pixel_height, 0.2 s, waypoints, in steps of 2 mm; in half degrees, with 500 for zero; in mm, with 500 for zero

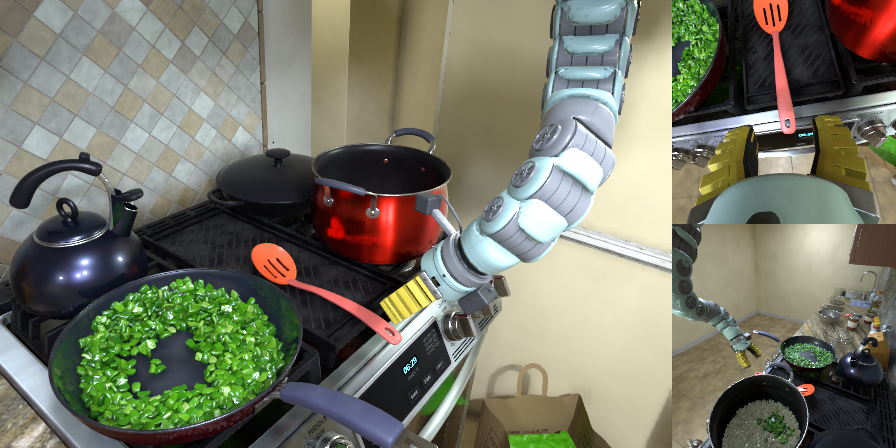R 110 396 547, -51 78 37, 63 5 78, 57. Camera 1424, 1 47 88, 100 -3 0

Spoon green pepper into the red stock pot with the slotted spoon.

R416284525501500501499
